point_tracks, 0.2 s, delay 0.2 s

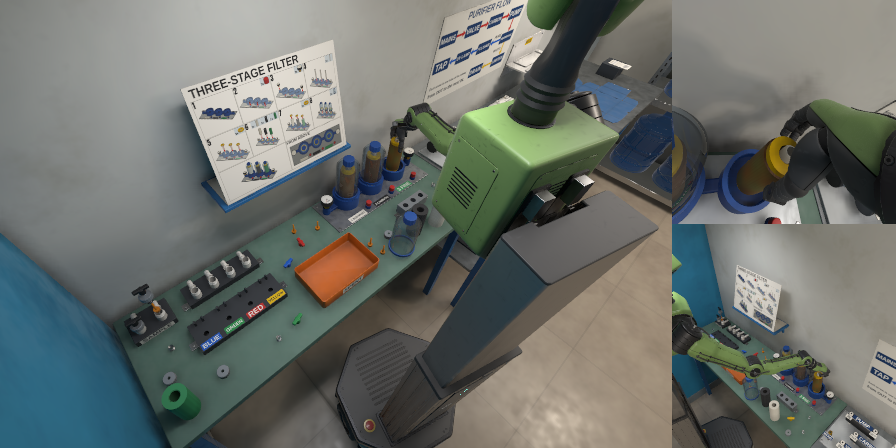R 249 -330 1391, -4 64 76, -16 -76 63, 71, tips 15 4 124, 23 90 125, 7 90 125, -10 40 66. Base. Camera 1010, 3 -64 -77
0: (401.5, 115.8, 1.299)
1: (399.2, 148.8, 1.362)
2: (393.1, 135.2, 1.420)
3: (0.015, 0.004, 0.124)
4: (0.023, 0.090, 0.125)
5: (0.007, 0.090, 0.125)
6: (-0.010, 0.040, 0.066)
base: (0.000, 0.000, 0.000)

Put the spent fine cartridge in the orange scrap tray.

0: (401.1, 118.0, 1.306)
1: (398.6, 150.3, 1.371)
2: (392.8, 137.4, 1.425)
3: (0.015, 0.008, 0.124)
4: (0.023, 0.085, 0.125)
5: (0.007, 0.086, 0.125)
6: (-0.010, 0.041, 0.066)
